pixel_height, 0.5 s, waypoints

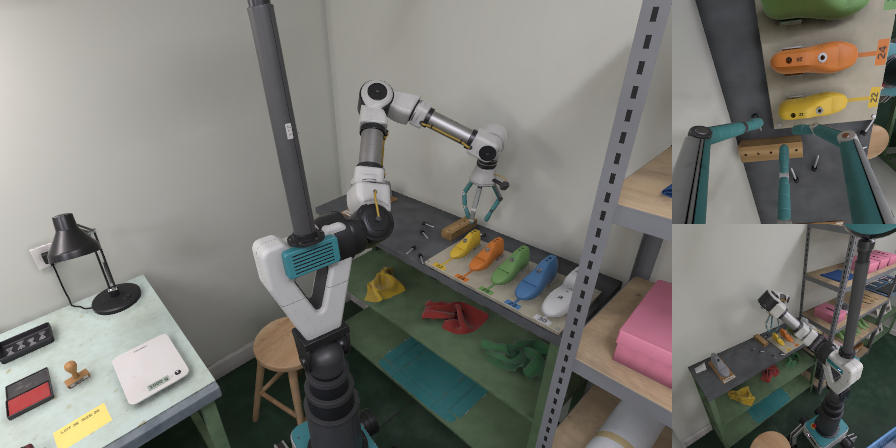R 406 724 1249, -8 99 12, -100 -8 -4, 42, tips 0 -43 200, 17 10 199, -17 10 199. Base. Camera 813, -4 49 87, 100 9 0

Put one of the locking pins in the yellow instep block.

R478223049520424487499t500500500i500500500m501499500 B500500500
